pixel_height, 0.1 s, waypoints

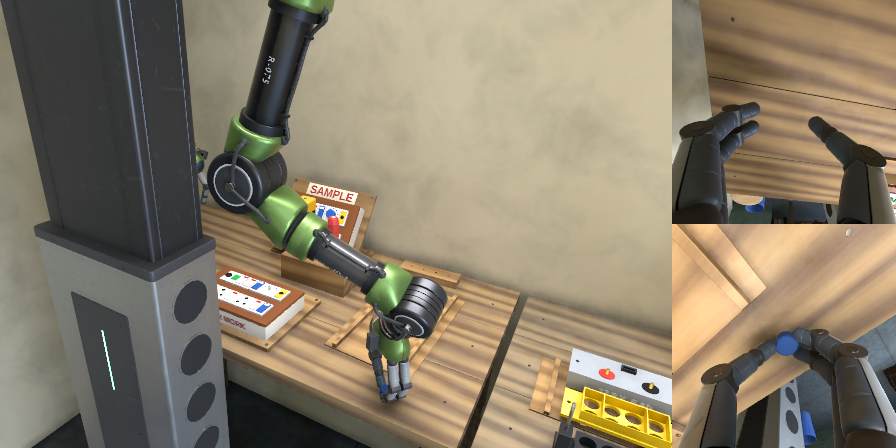R 116 658 711, 0 100 0, 41 0 -91, 16, tips 0 -16 144, 12 18 147, -12 17 146. L -416 552 1383, 0 100 0, 91 0 -41, 54, tips 0 36 146, 12 -34 147, -12 -35 147. Base. Camera 676, 1 41 91, 100 -3 0

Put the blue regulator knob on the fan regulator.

R387353068504500523485t500507498i500493498m500494498 L193196123500501500499t500500500i500501499m500500500 B500500500
